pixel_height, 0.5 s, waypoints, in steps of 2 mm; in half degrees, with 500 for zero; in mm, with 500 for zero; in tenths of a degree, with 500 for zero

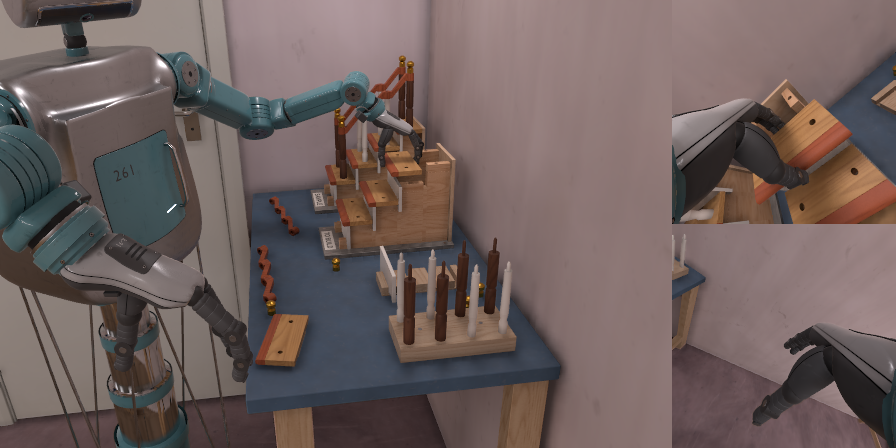R -158 340 441, 6 100 0, 99 -6 -13, 96, tips 15 -12 123, 21 106 124, 4 106 125. L 147 494 1448, 3 100 0, -99 3 -12, 73, tips 15 -4 125, 21 -92 126, 4 -93 125. Base. Camera 1597, -2 42 91, 100 4 0

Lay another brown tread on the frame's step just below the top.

R180359629 L402163545501500499486t501476499i500515501m500509499 B500500500
